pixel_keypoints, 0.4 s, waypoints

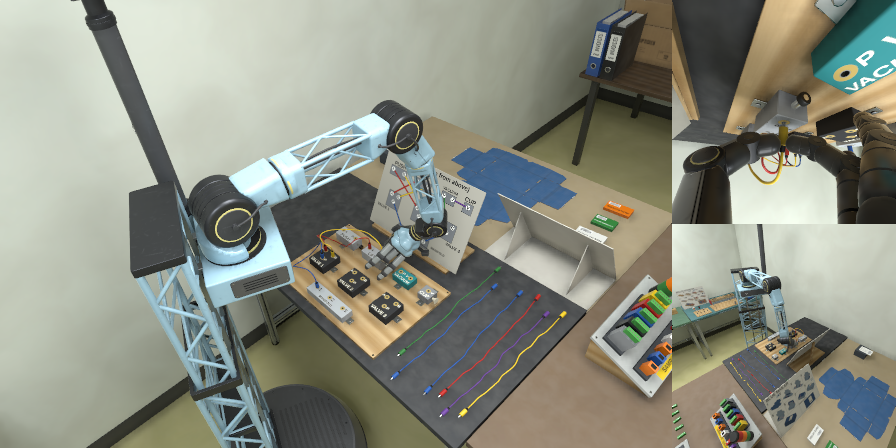R 177 108 1853, -57 42 71, -37 64 -67, 5, tips 0 -16 158, 30 99 175, 0 12 161, -30 94 176. Camera 1393, -11 -75 -66

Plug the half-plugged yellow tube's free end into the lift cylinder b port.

R567524501547541499546545503t500511494i500498501m500483489r500500500
